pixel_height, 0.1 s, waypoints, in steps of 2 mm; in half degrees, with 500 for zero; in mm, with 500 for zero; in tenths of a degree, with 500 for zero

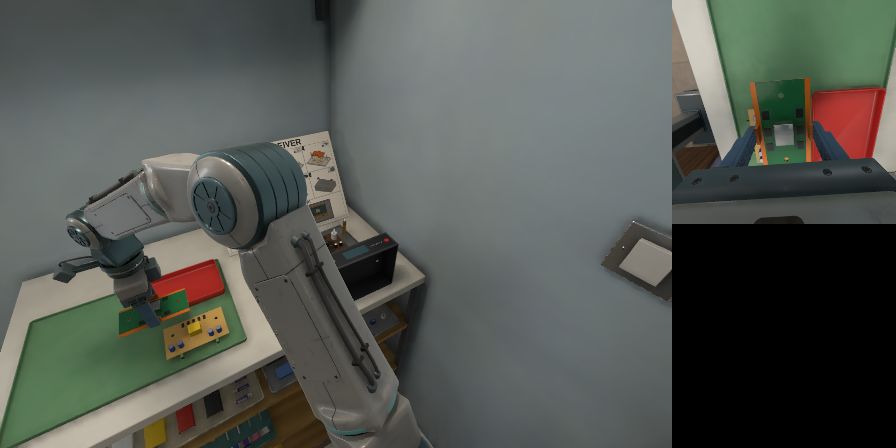R -390 527 399, 0 100 0, -51 0 86, 71. Base. Camera 1485, 0 61 79, 100 0 0

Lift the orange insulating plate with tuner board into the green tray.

R121323477501496500497 B501500500
